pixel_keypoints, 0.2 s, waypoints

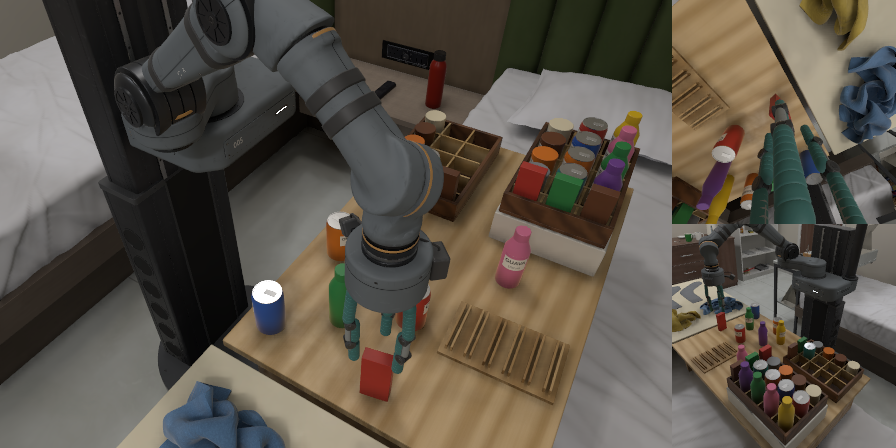R 60 170 734, 0 73 68, -32 65 -69, 55. Base. Camera 1562, 0 -73 -69

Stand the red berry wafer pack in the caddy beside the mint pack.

R547617528548665524533730526 B500500500
